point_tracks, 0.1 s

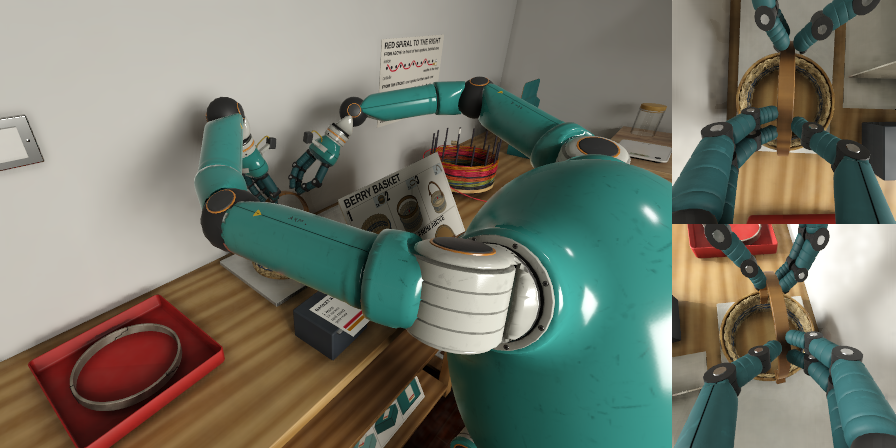R -96 -97 964, -60 79 15, -59 -56 58, 4, tips 0 -11 146, 12 10 146, -12 10 147. L -164 -63 911, 25 66 71, 73 36 -59, 11, tips 0 15 145, 12 -13 147, -12 -13 147. Base. Camera 609, 0 -87 -50
0: (325.5, 148.1, 0.946)
1: (300.4, 188.1, 0.957)
2: (295.6, 183.5, 0.971)
3: (0.000, -0.011, 0.146)
4: (0.012, 0.010, 0.146)
5: (-0.012, 0.010, 0.147)
10: (248.1, 159.0, 0.825)
11: (272.3, 199.2, 0.901)
12: (264.5, 195.2, 0.920)
13: (0.000, 0.015, 0.145)
14: (0.012, -0.013, 0.147)
15: (-0.012, -0.013, 0.147)
base: (0.000, 0.000, 0.000)

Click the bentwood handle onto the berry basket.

0: (325.7, 151.4, 0.952)
1: (300.8, 191.1, 0.963)
2: (295.9, 186.5, 0.977)
4: (0.012, 0.010, 0.147)
10: (248.4, 160.3, 0.827)
11: (271.2, 199.6, 0.906)
12: (266.1, 197.0, 0.918)
13: (0.000, -0.015, 0.127)
14: (0.012, 0.011, 0.134)
15: (-0.012, 0.012, 0.134)
